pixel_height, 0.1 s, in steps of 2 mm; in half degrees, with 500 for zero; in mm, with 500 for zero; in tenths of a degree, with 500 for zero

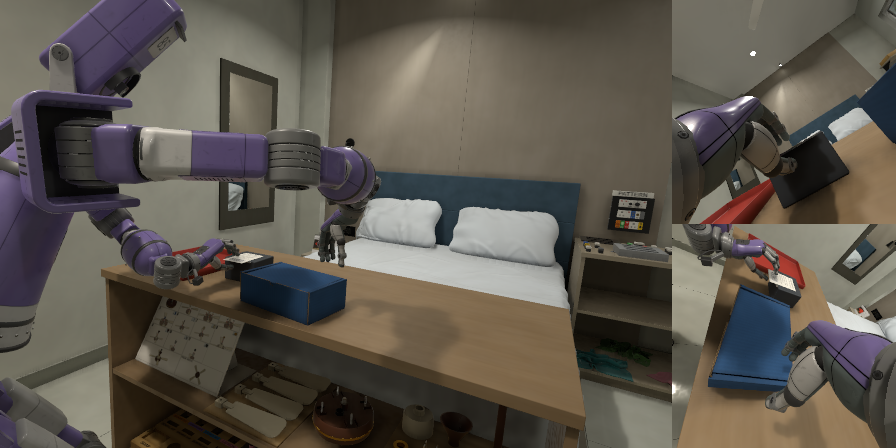R 5 241 963, 5 100 -8, -53 9 84, 67, tips 15 6 125, 21 88 125, 4 88 126, -12 89 122. L -311 313 1174, 45 49 75, -25 87 -42, 29, tips 15 -24 124, 21 -69 125, 4 -69 126, -13 -69 122. Base. Camera 1192, 1 15 99, 100 -6 0

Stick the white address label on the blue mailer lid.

R332258475500500500499i500501500m500500500r500499500 L232259439500500500498t500497500i500502500m500503500r500503500 B500500500
